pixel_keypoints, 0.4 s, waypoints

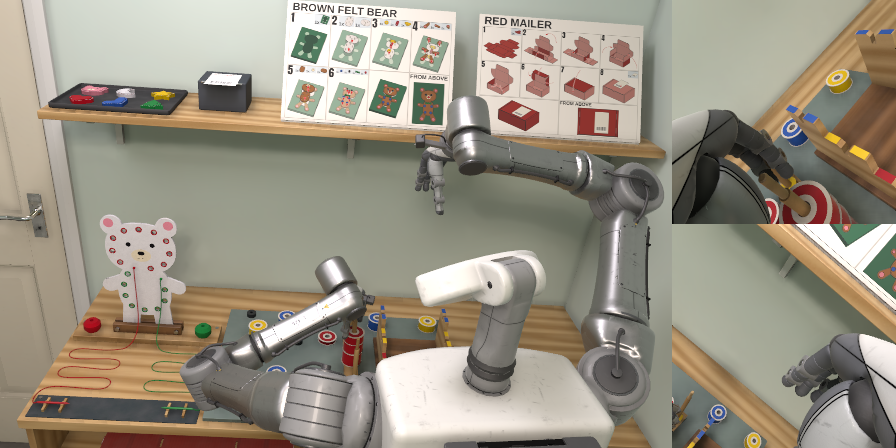R 204 -60 1236, -7 89 45, -11 -46 88, 104, tips 9 -10 133, 25 112 135, 7 113 135, -11 113 131. L 41 260 1455, -4 89 45, -34 41 -85, 63, tips 12 -11 134, 26 -91 136, 7 -91 136, -11 -44 71. Base. Camera 1058, 7 -89 -46

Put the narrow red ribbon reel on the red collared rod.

R599380499598476499584441499 L462609462454684460468652467t500501500i500500500m500500500r500500500 B500500500
